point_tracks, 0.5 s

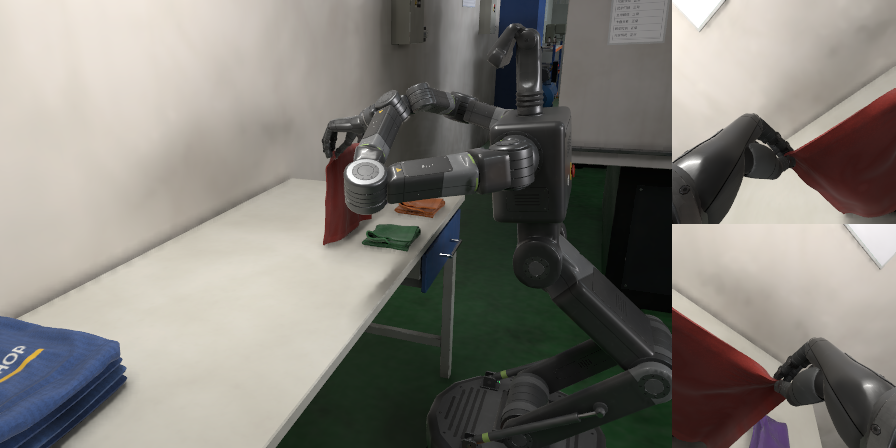R 84 -265 1743, -37 80 47, -83 -51 21, 0, tips 15 39 124, 22 51 126, 5 51 125, -13 47 121, -27 49 110. L -8 -199 1551, -37 80 48, 83 51 -21, 0, tips 18 -39 125, 22 -54 127, 7 -49 126, -13 -47 122, -28 -49 110. Base. Camera 1405, -3 -94 -33
0: (377.3, 103.9, 1.687)
1: (364.4, 139.9, 1.741)
2: (359.0, 136.9, 1.745)
3: (0.015, 0.039, 0.124)
4: (0.022, 0.051, 0.126)
5: (0.005, 0.051, 0.125)
6: (-0.013, 0.047, 0.121)
7: (-0.027, 0.049, 0.110)
10: (348.6, 113.4, 1.494)
11: (335.1, 153.5, 1.549)
12: (329.2, 150.0, 1.553)
13: (0.018, -0.039, 0.125)
14: (0.022, -0.054, 0.127)
15: (0.007, -0.049, 0.126)
16: (-0.013, -0.047, 0.122)
17: (-0.028, -0.049, 0.110)
base: (0.000, 0.000, 0.000)

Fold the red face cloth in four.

0: (360.5, 115.2, 1.721)
1: (350.4, 151.1, 1.773)
2: (345.0, 148.4, 1.778)
3: (0.021, 0.079, 0.101)
4: (0.018, 0.027, 0.113)
5: (0.005, 0.040, 0.119)
10: (330.6, 125.5, 1.528)
11: (320.0, 165.3, 1.581)
12: (314.1, 162.2, 1.585)
13: (0.021, -0.082, 0.100)
14: (0.018, -0.026, 0.113)
15: (0.005, -0.038, 0.119)
17: (-0.028, -0.050, 0.110)
